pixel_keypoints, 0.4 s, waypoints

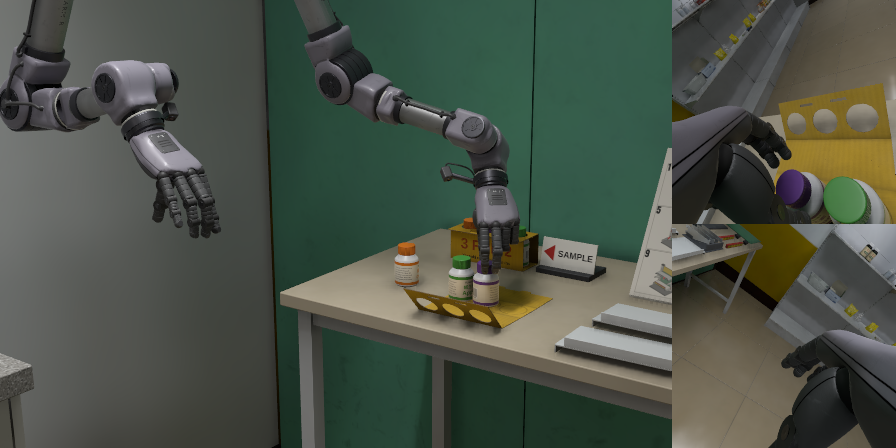R -227 -5 1593, 2 97 26, 75 15 -64, 96, tips 15 -12 123, 26 105 124, 5 106 125, -16 106 122, -40 102 103. L 280 69 1991, 2 97 26, -3 -26 97, 55, tips 15 -11 125, 24 -82 126, 5 -82 125, -11 -40 66, -27 -38 59. Base. Camera 676, -2 -97 -26

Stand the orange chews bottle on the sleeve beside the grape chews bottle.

R343376500t500500500i500500500m500500500r500500500l500500500 L637421504633508503639523506t500500500i500499500m500500500r500500500l500500500 B500500500
